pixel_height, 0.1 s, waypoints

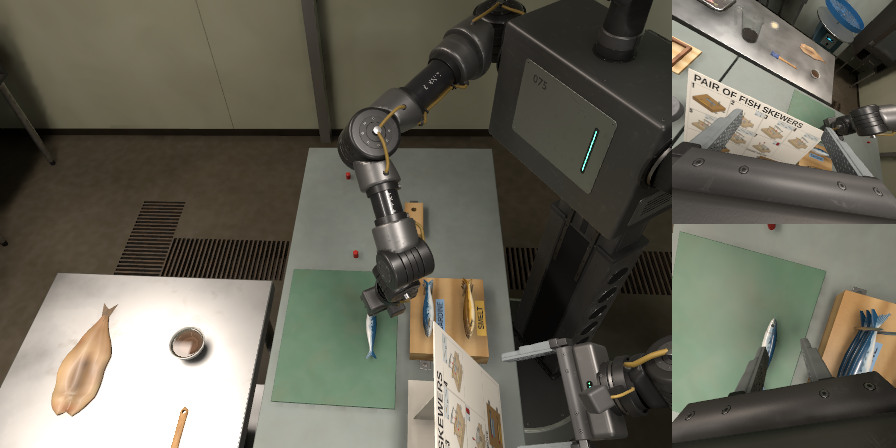R 17 1091 651, -11 96 27, 92 0 39, 45. L 188 749 289, -75 64 14, -3 -25 97, 110. Base. Camera 1164, -6 77 64, 100 8 0

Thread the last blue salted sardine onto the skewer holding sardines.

R374308069496533499500 L520401415500500500500 B500500500
